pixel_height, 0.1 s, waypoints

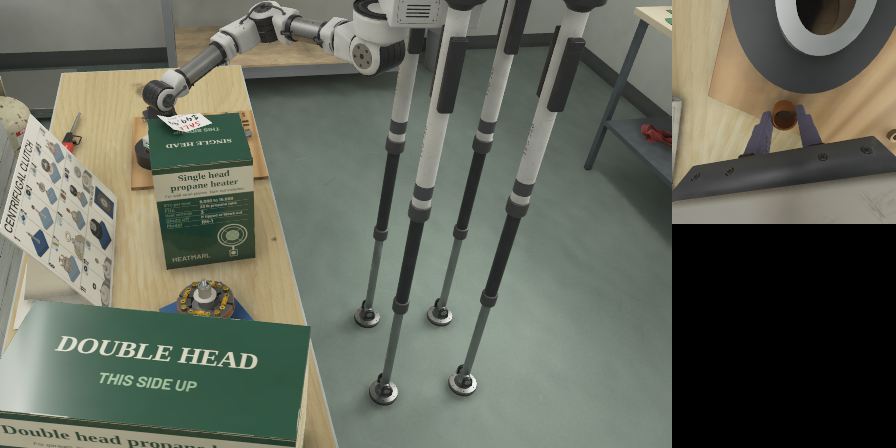R -390 998 1393, 0 100 0, 58 0 81, 33. Base. Camera 1035, 4 64 77, 100 -6 0

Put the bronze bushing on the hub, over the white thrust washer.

R168163058500502500489 B500500500
